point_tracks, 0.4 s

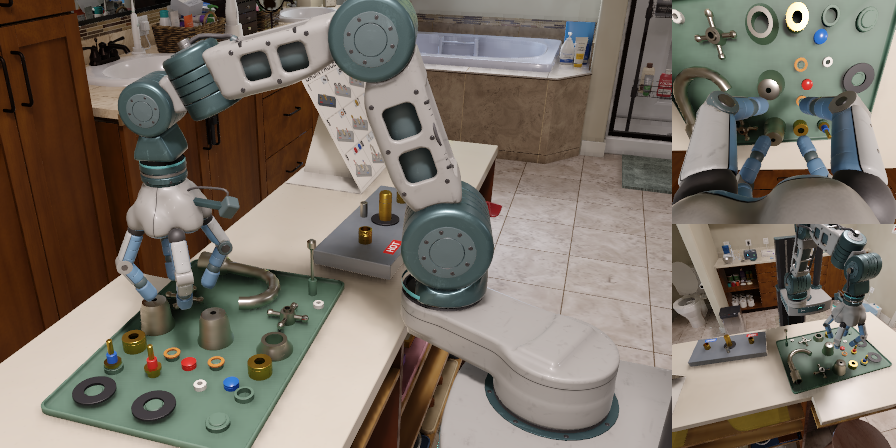R -223 84 944, 1 90 44, -93 17 -33, 62, tips 0 -41 157, 41 0 157, 0 41 157, -41 0 157. Base. Camera 589, -1 -90 -43
0: (167.5, 205.2, 0.891)
1: (206.6, 276.4, 0.957)
2: (148.4, 288.2, 0.930)
3: (0.000, -0.041, 0.157)
4: (0.041, 0.000, 0.157)
5: (0.000, 0.041, 0.157)
6: (-0.041, 0.000, 0.157)
base: (0.000, 0.000, 0.000)

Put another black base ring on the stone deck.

0: (102.0, 241.5, 0.829)
1: (147.7, 315.2, 0.895)
2: (83.6, 329.5, 0.865)
